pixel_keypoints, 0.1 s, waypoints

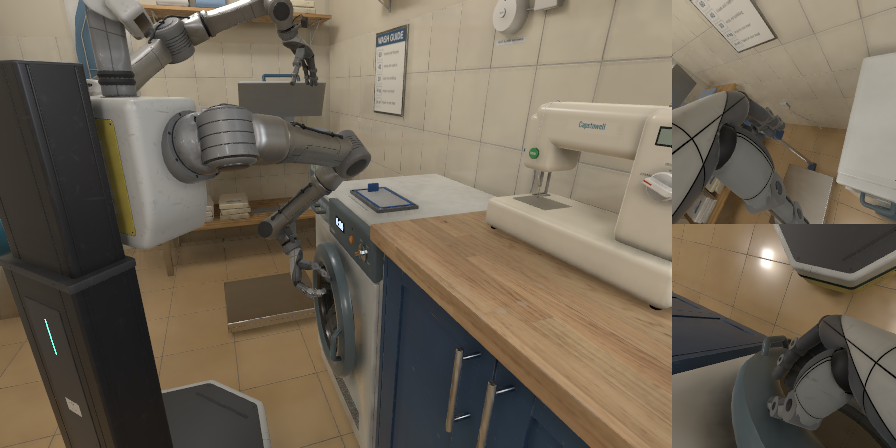R -34 189 1143, 91 40 -9, -40 91 -10, 20, tips 16 32 134, 25 69 135, 7 69 135, -11 69 132. L -106 -481 1244, 0 94 35, -45 31 -84, 104, tips 9 10 133, 25 -112 135, 6 -113 135, -11 -113 131. Camera 1211, 0 -94 -35

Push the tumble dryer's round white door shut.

R460564502498577503490599502t500500500i499500500m500501500r500500500 L467228500458286500477287500
